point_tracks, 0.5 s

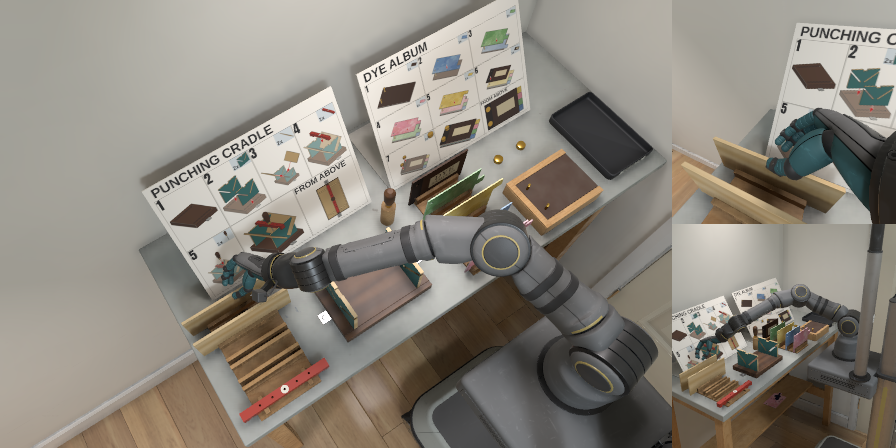R -203 124 1105, -51 66 56, -55 -75 38, 20, tips 13 23 104, 18 56 106, 4 56 105. Base. Camera 1155, -3 -44 -90
0: (257.8, 247.6, 1.039)
1: (236.1, 294.5, 1.098)
2: (226.4, 278.4, 1.113)
3: (0.013, 0.023, 0.104)
4: (0.018, 0.056, 0.106)
5: (0.004, 0.056, 0.105)
base: (0.000, 0.000, 0.000)

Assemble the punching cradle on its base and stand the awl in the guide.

0: (257.4, 253.5, 1.060)
1: (235.9, 299.5, 1.118)
2: (226.3, 283.5, 1.134)
5: (0.004, 0.055, 0.105)
base: (0.000, 0.000, -0.001)
